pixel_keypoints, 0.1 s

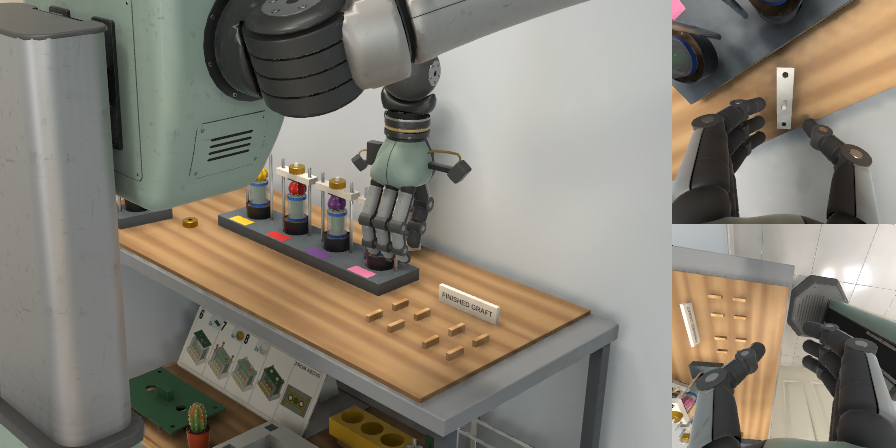R 89 25 1377, -2 94 33, -57 26 -78, 44, tips 0 -32 145, 23 29 146, 0 30 147, -23 29 146. L 122 -6 1873, 0 95 33, -16 -32 93, 44, tips 0 31 145, 23 -29 147, 0 -30 147, -23 -29 147. Base. Camera 1578, 1 -93 -36

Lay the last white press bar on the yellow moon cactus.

R568397500577516501551537499t500500500i500499500m500500500r500500500 L567403501560488503569506500t500501500i500500500m500499500r500500500 B500500500
